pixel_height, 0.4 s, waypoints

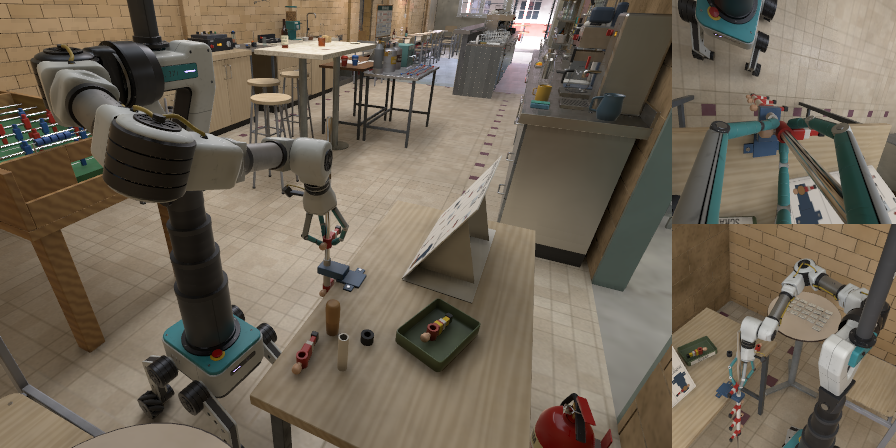R -14 556 865, 10 94 34, 73 -30 61, 19, tips 0 -14 197, 11 7 198, -18 10 198. Base. Camera 661, 1 50 86, 100 -2 0

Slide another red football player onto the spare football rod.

R325252064500500499485t500502499i497501499m506496498 B500500500
